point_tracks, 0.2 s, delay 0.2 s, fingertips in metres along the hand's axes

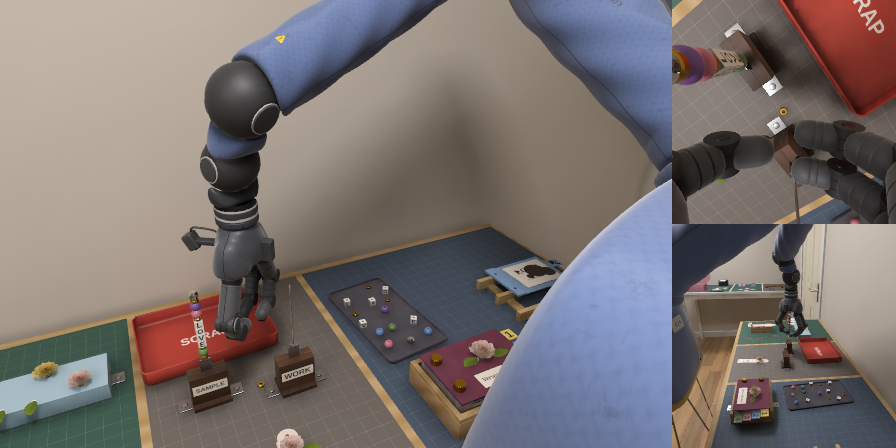R -135 154 753, 1 89 45, 24 -44 86, 13, tips 0 -19 158, 15 17 160, -15 17 160. Camera 609, -1 -89 -46
0: (240.7, 255.8, 0.699)
1: (244.1, 328.8, 0.739)
2: (252.5, 315.6, 0.768)
3 thumb: (0.000, -0.019, 0.158)
4 index: (0.015, 0.017, 0.160)
5 middle: (-0.015, 0.017, 0.160)

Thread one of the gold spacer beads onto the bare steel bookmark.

0: (245.8, 297.3, 0.733)
1: (248.6, 364.8, 0.773)
2: (256.4, 351.1, 0.801)
3 thumb: (0.000, -0.018, 0.158)
